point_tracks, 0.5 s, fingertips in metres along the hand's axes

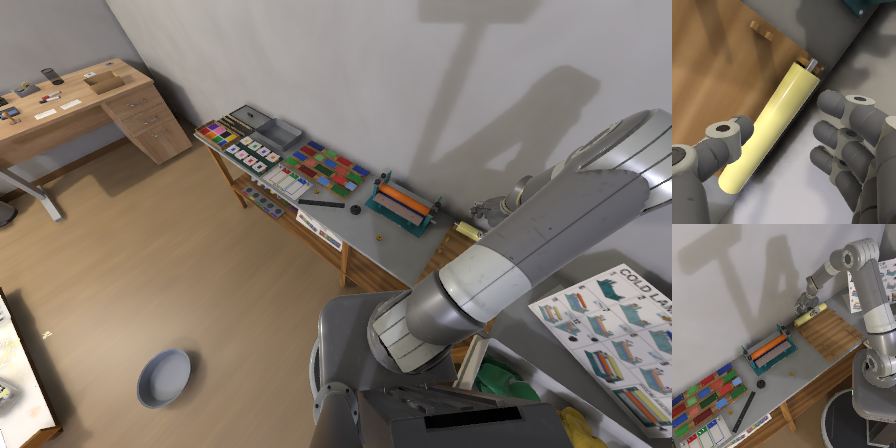R 583 1 897, 10 32 94, 12 -94 30, 56, tips 0 -41 176, 30 38 178, 0 38 178, -30 39 178. Base. Camera 898, 0 -54 -84
0: (498.0, 212.4, 0.784)
1: (481.2, 232.4, 0.885)
2: (479.8, 214.4, 0.909)
3 thumb: (0.000, -0.041, 0.176)
4 index: (0.030, 0.038, 0.178)
5 middle: (0.000, 0.038, 0.178)
6 ring: (-0.030, 0.039, 0.178)
base: (0.000, 0.000, 0.000)

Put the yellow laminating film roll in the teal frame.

0: (510.1, 225.0, 0.799)
1: (489.6, 241.4, 0.906)
2: (498.9, 226.5, 0.916)
4 index: (0.030, 0.039, 0.178)
